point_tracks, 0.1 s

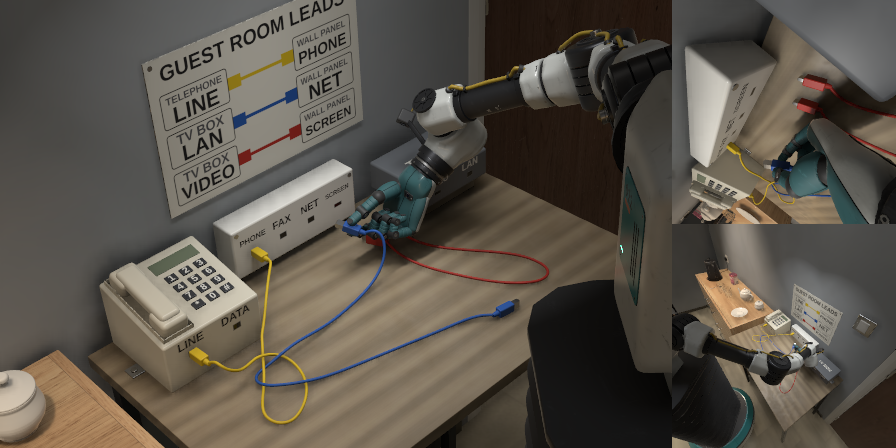R 30 2 1713, -80 40 -44, 0 73 68, 0, tips 16 37 123, 16 58 125, 7 45 63, -10 43 56, -22 42 51. Base. Camera 1070, -7 -82 -57
0: (412.3, 194.8, 1.766)
1: (354.0, 219.8, 1.706)
2: (353.8, 229.2, 1.720)
3: (0.016, 0.037, 0.123)
4: (0.016, 0.058, 0.125)
5: (0.007, 0.045, 0.063)
6: (-0.010, 0.043, 0.056)
7: (-0.022, 0.042, 0.051)
base: (0.000, 0.000, 0.000)

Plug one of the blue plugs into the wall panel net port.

0: (412.4, 199.9, 1.761)
1: (345.8, 219.2, 1.721)
2: (347.0, 229.1, 1.733)
3: (0.019, 0.061, 0.113)
4: (0.021, 0.034, 0.113)
7: (-0.021, 0.042, 0.051)
